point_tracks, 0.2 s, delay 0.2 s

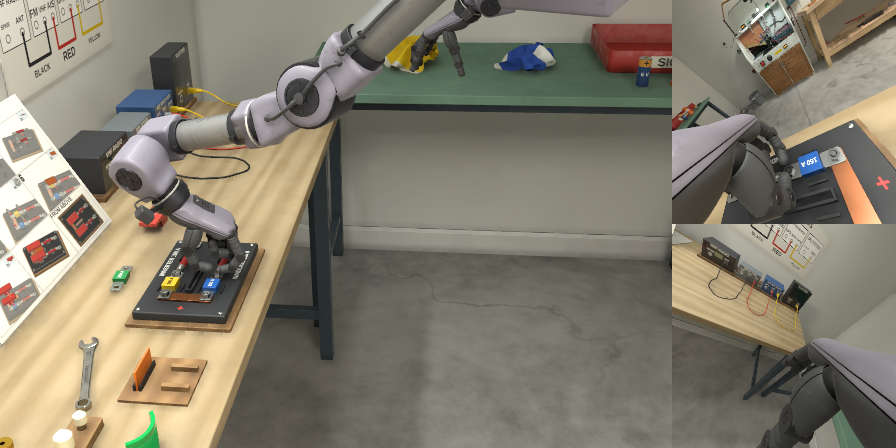R 237 -363 1832, 3 89 46, -86 -21 46, 96, tips 15 -12 123, 26 105 124, 5 106 125, -16 106 122, -40 102 103. L -199 81 1317, 3 89 46, -99 7 -9, 2, tips 16 -34 108, 22 -58 109, 5 -44 69, -11 -41 61, -27 -38 56. Base. Camera 704, -3 -89 -46
0: (438.3, 15.5, 1.777)
1: (459.9, 70.4, 1.806)
2: (414.0, 64.5, 1.859)
3: (0.015, -0.012, 0.123)
4: (0.026, 0.105, 0.124)
5: (0.005, 0.106, 0.125)
6: (-0.016, 0.106, 0.122)
7: (-0.040, 0.102, 0.103)
10: (209.0, 207.3, 1.262)
11: (209.6, 272.1, 1.316)
12: (222.7, 271.0, 1.318)
13: (0.016, -0.034, 0.108)
14: (0.022, -0.058, 0.109)
15: (0.005, -0.044, 0.069)
16: (-0.011, -0.041, 0.061)
17: (-0.027, -0.038, 0.056)
base: (0.000, 0.000, 0.000)

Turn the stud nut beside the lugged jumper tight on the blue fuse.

0: (438.4, 15.7, 1.777)
1: (460.0, 70.6, 1.805)
2: (414.1, 64.7, 1.859)
10: (206.6, 207.9, 1.262)
11: (209.0, 275.6, 1.307)
12: (218.1, 269.0, 1.326)
13: (0.016, -0.033, 0.108)
14: (0.022, -0.060, 0.109)
15: (0.005, -0.044, 0.073)
16: (-0.011, -0.040, 0.065)
17: (-0.027, -0.038, 0.058)
